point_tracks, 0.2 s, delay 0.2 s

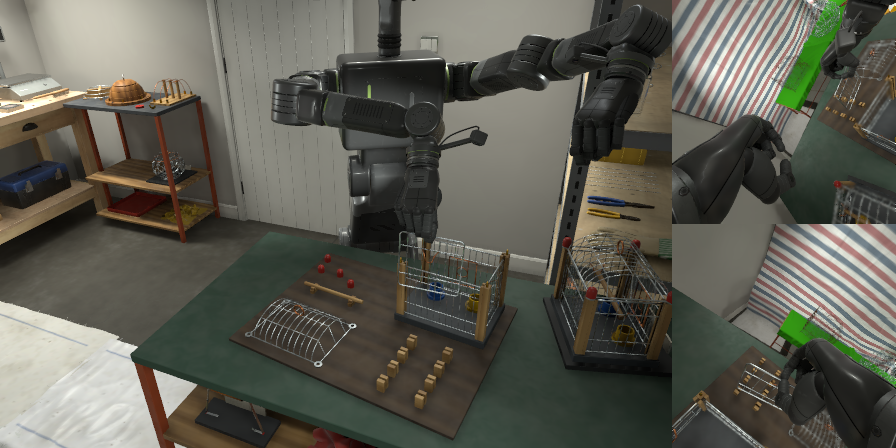R 180 31 951, 18 89 41, -37 45 -81, 0, tips 17 39 106, 19 52 108, 7 44 63, -10 41 57, -22 41 51. L 427 -98 838, 13 93 35, 80 -31 52, 5, tips 17 -33 106, 18 -61 108, 7 -44 74, -10 -41 66, -22 -39 60. Base. Camera 757, -4 -88 -47
0: (423.4, 180.5, 0.902)
1: (431.2, 237.0, 0.959)
2: (428.9, 242.0, 0.943)
3: (0.017, 0.039, 0.106)
4: (0.019, 0.052, 0.108)
5: (0.007, 0.044, 0.063)
6: (-0.010, 0.041, 0.057)
7: (-0.022, 0.041, 0.051)
10: (595.0, 90.9, 0.796)
11: (595.3, 162.4, 0.845)
12: (587.3, 166.2, 0.832)
13: (0.017, -0.033, 0.106)
14: (0.018, -0.061, 0.108)
15: (0.007, -0.044, 0.074)
16: (-0.010, -0.041, 0.066)
17: (-0.022, -0.039, 0.060)
base: (0.000, 0.000, 0.000)

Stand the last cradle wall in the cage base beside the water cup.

0: (420.1, 159.5, 0.917)
1: (426.6, 214.8, 0.980)
2: (427.7, 219.6, 0.963)
3: (0.018, 0.043, 0.104)
4: (0.020, 0.048, 0.105)
6: (-0.010, 0.044, 0.055)
7: (-0.021, 0.041, 0.051)
10: (595.0, 91.1, 0.796)
11: (595.4, 162.5, 0.845)
12: (587.3, 166.3, 0.832)
16: (-0.010, -0.040, 0.065)
17: (-0.021, -0.039, 0.060)
